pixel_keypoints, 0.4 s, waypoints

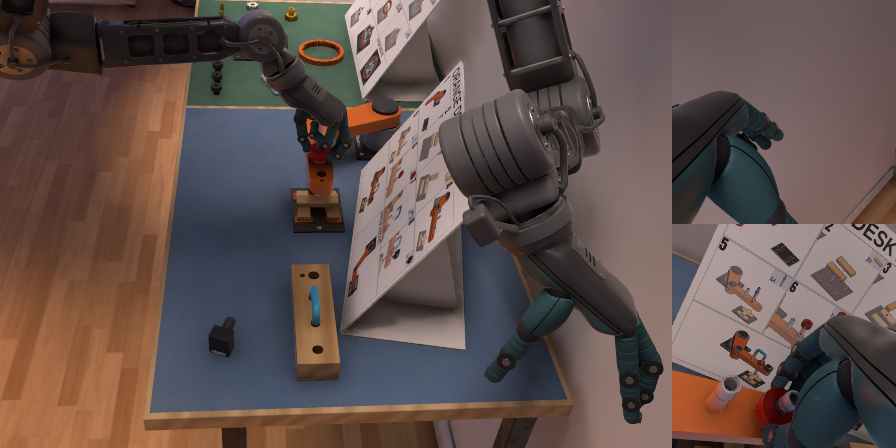R -26 -129 1265, -7 75 66, 96 23 -16, 29, tips 14 24 124, 24 68 125, 6 68 125, -10 41 58. L 198 142 643, -14 90 42, -96 -23 18, 96, tips 15 12 123, 21 -106 124, 4 -106 125, -13 -107 122. Camera 1628, 7 -76 -65

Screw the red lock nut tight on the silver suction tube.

R488294501479378505490393495t502513497i499495498m501495498r500501498 L765562501659716501794770501
